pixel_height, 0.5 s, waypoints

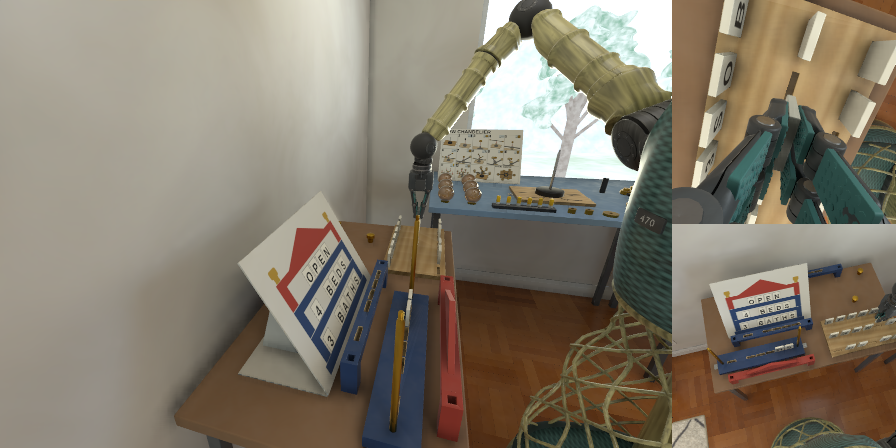R 288 410 1070, 1 100 0, 96 -1 -28, 7. Camera 515, -1 39 92, 100 2 0

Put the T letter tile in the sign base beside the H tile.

R410209147500500500493
